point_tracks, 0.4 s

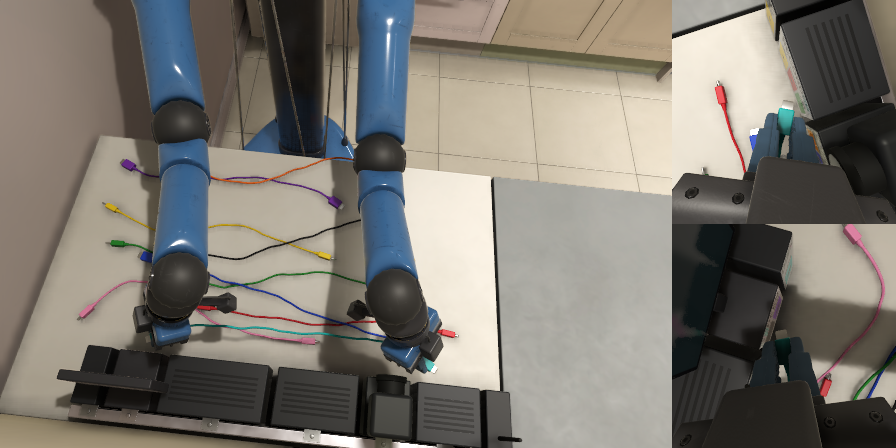R -305 188 774, -42 50 75, -36 -86 37, 15. L 148 231 771, 31 60 74, -58 73 -35, 15. Base. Camera 888, 3 -41 -91
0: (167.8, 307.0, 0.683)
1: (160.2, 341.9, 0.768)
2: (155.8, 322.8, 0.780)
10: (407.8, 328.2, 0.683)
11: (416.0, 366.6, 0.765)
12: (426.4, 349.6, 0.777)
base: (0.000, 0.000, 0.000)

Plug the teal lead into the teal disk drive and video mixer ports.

0: (153.9, 297.5, 0.678)
1: (149.6, 334.1, 0.762)
2: (145.0, 324.0, 0.768)
10: (370.3, 317.1, 0.677)
11: (381.1, 356.7, 0.760)
12: (389.1, 348.3, 0.766)
